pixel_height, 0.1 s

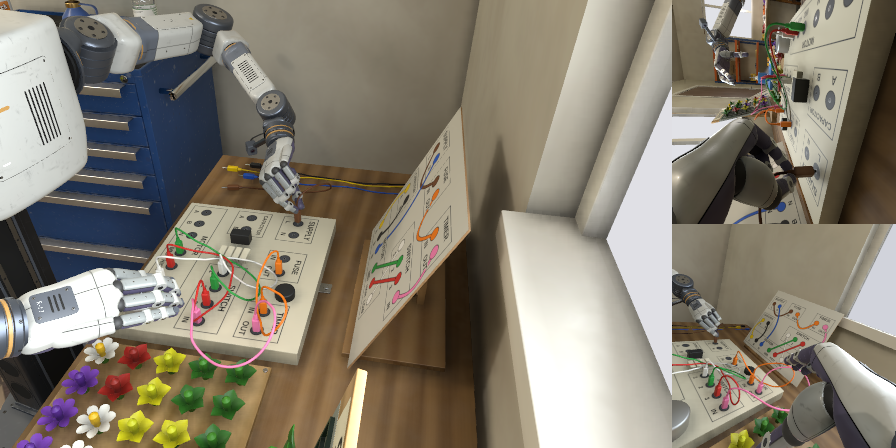R -251 473 449, 23 83 52, 83 -44 34, 96, tips 15 -12 123, 21 106 124, 4 106 125, -13 107 122, -28 104 102. L -69 588 853, 57 68 -46, 49 17 86, 0, tips 15 -38 123, 17 -55 124, 7 -43 70, -10 -40 62, -21 -39 56. Base. Camera 661, 1 60 80, 100 -2 0

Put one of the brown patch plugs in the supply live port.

R128310187t500500500i500500500r500500500 L296206070500500500500t501491497i501508497m500500497r500500497l501499498 B500500500
